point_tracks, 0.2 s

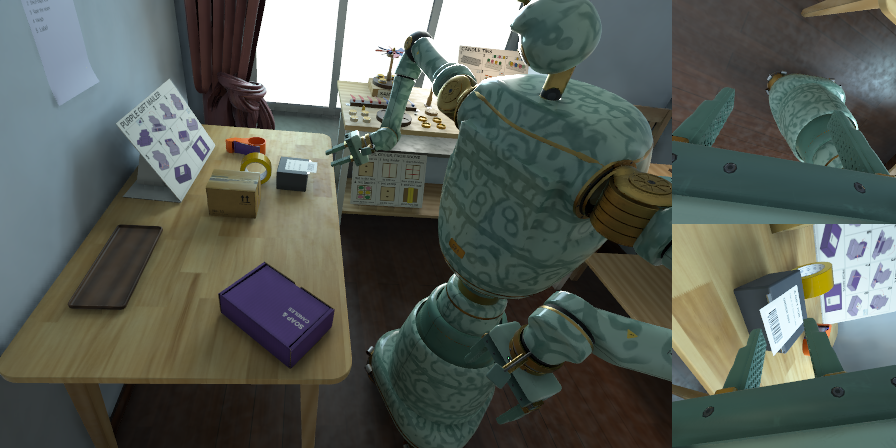R -15 -235 1337, -92 30 24, -39 -72 -58, 39. L 261 278 646, -23 68 70, -30 -73 62, 93. Base. Camera 1516, 11 -78 -61
0: (362.4, 145.0, 1.309)
1: (333.9, 163.6, 1.354)
2: (327.4, 150.1, 1.320)
10: (527.6, 354.3, 0.562)
11: (469.9, 354.0, 0.680)
12: (506.0, 419.7, 0.611)
base: (0.000, 0.000, 0.000)

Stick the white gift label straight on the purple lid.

0: (359.6, 149.1, 1.349)
1: (330.9, 165.4, 1.392)
2: (325.4, 151.8, 1.358)
10: (527.6, 354.4, 0.562)
11: (469.9, 354.2, 0.680)
12: (506.0, 419.9, 0.610)
